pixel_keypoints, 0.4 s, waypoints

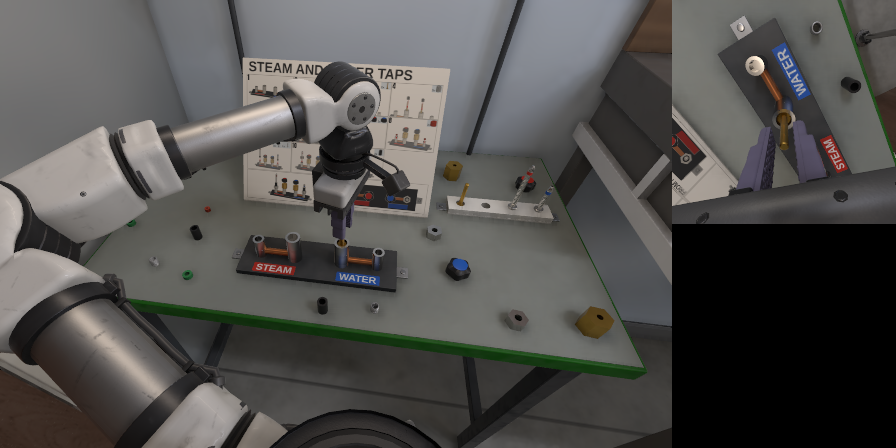R 11 3 556, 0 70 72, -40 66 -64, 20. Base. Head 8 46. Camera 516, 0 -70 -72

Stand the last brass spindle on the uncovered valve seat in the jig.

R529357415529446433519472424 B500500500
